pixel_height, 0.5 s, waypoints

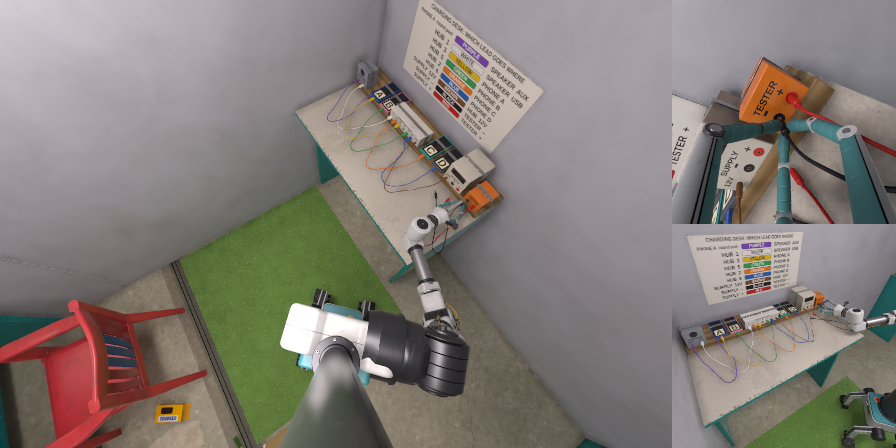R 550 1083 517, 81 29 52, -25 96 -16, 5, tips 0 -9 198, 8 5 199, -7 4 199. Base. Camera 1142, -1 93 36, 100 1 0

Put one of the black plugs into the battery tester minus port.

R464201061500500500513t500518493i475485488m525486488 B500500500
